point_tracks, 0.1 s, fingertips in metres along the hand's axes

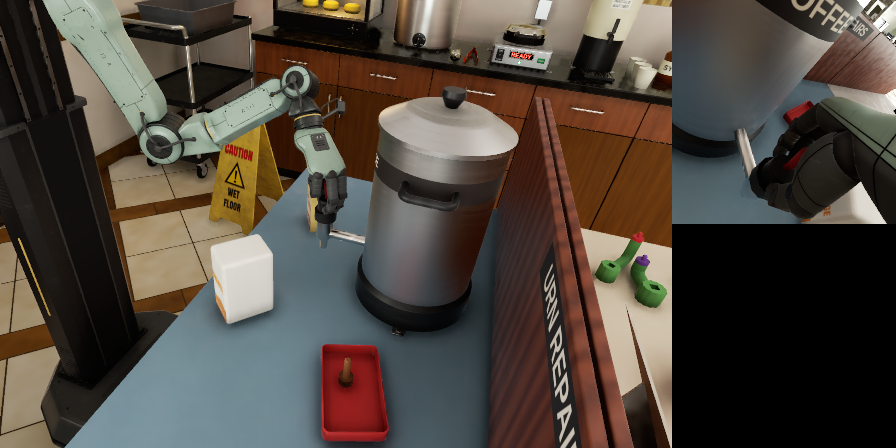R -22 -53 1021, -7 82 57, 43 54 -72, 31, tips 19 30 148, 31 80 150, 8 80 150, -13 51 67. Camera 726, 7 -82 -56
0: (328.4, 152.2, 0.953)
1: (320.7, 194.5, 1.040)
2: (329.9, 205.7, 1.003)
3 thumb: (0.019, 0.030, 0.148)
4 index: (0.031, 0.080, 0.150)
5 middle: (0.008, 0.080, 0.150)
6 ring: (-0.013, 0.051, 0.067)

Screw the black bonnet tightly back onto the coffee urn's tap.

0: (328.8, 151.5, 0.954)
1: (323.6, 195.3, 1.036)
2: (327.4, 203.7, 1.007)
3 thumb: (0.019, 0.032, 0.148)
4 index: (0.031, 0.079, 0.150)
5 middle: (0.008, 0.079, 0.150)
